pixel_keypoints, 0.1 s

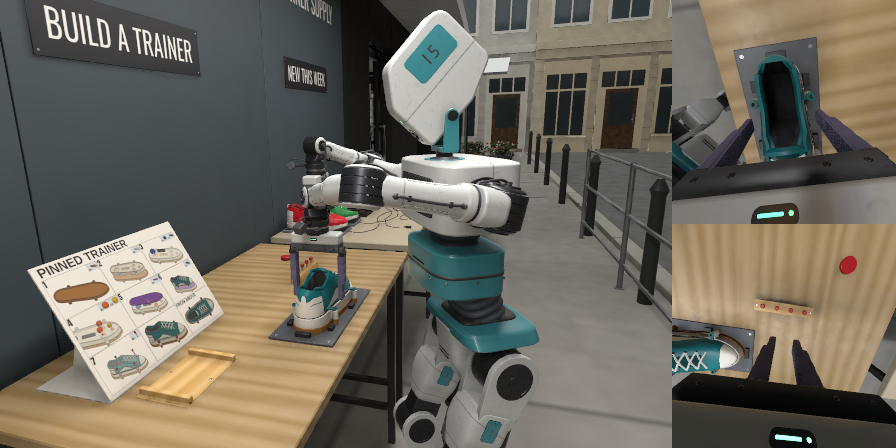R -61 -2 1507, 3 97 22, 31 -22 93, 31. L -46 182 1197, 3 97 23, -95 -4 31, 115. Base. Camera 526, -3 -97 -23

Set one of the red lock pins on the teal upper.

R474455493 L480516486
